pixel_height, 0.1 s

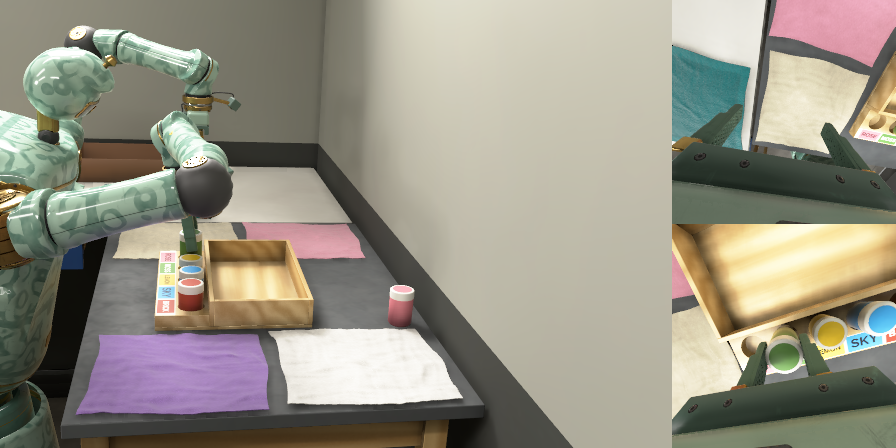R -250 499 1458, 15 99 3, 10 1 -100, 43. L -295 415 1781, 0 100 0, 19 0 -98, 110. Base. Camera 585, 2 29 96, 100 -6 0

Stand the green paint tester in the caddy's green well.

R191242083500500500494 L196160170 B500500500
